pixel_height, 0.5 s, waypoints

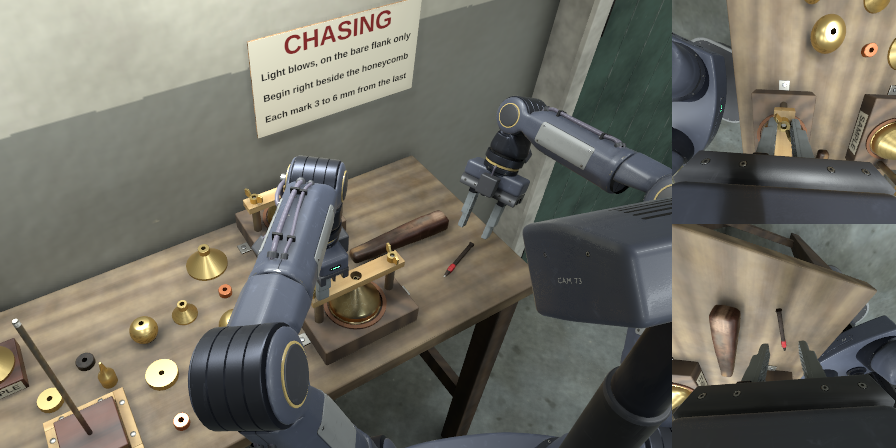R 274 794 772, -26 91 -31, 78 0 -63, 40. L -22 737 580, 0 100 0, -47 -1 88, 18. Base. Camera 869, 1 72 70, 100 -1 0

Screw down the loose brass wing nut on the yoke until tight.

R474225076 L317285133500542501482 B500500500
